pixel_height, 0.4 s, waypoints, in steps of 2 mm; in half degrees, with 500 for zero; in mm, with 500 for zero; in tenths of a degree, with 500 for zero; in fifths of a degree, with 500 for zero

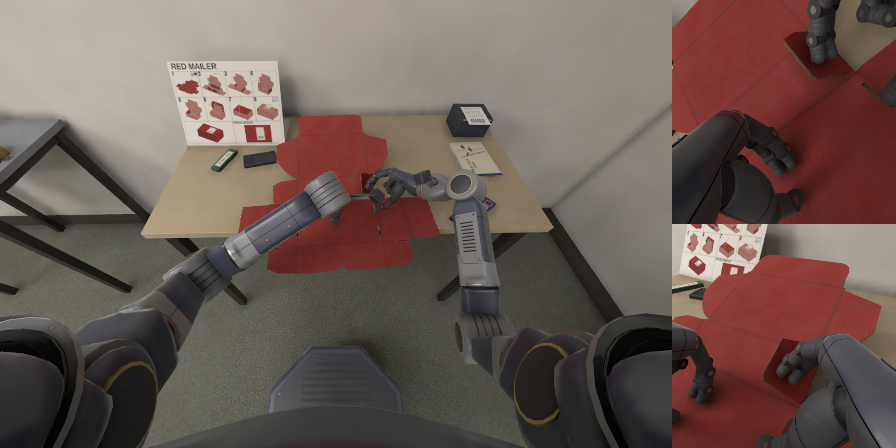R 110 506 449, -63 78 -4, -25 -15 96, 60, tips 15 9 125, 24 84 125, 6 85 126, -10 40 66, -21 39 59. L -3 541 406, 1 100 -3, 4 -3 -100, 20, tips 15 -29 125, 23 -64 126, 6 -65 125, -10 -40 66, -21 -39 59. Base. Head 0 55. Camera 1319, 0 82 57, 100 0 0

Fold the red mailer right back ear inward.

R364199394505494492501t500500500i500501501m501500500r500500499l500500500 L334219383497501501507t500500499i503490502m500497501r500500500l500500500
